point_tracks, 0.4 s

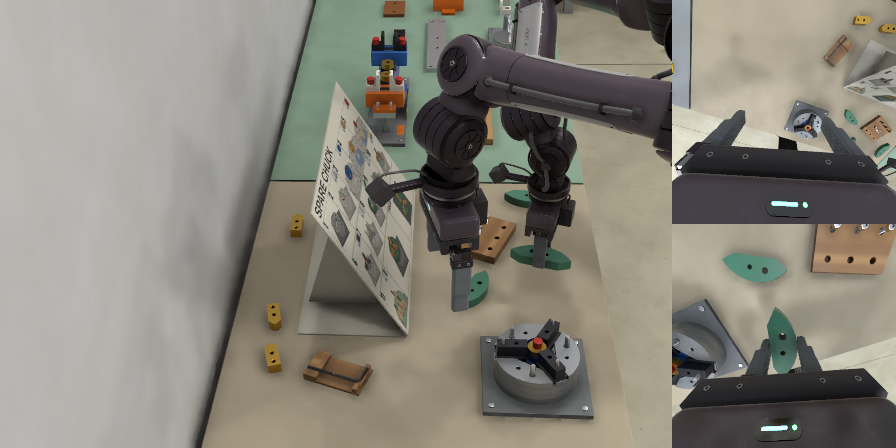R 357 50 1656, 5 79 61, 37 -58 73, 37. L 142 59 1216, 6 79 61, -16 -59 79, 110. Base. Camera 1161, -5 -79 -61
0: (546.7, 195.8, 1.583)
1: (537.3, 261.8, 1.635)
2: (544.4, 242.2, 1.677)
10: (447.8, 193.2, 1.143)
11: (433.8, 238.8, 1.267)
12: (460.0, 303.2, 1.164)
base: (0.000, 0.000, 0.000)

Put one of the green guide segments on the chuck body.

0: (535.6, 219.9, 1.497)
1: (531.9, 281.9, 1.562)
2: (528.7, 273.9, 1.578)
10: (447.9, 193.3, 1.143)
11: (433.8, 238.9, 1.267)
12: (460.0, 303.3, 1.164)
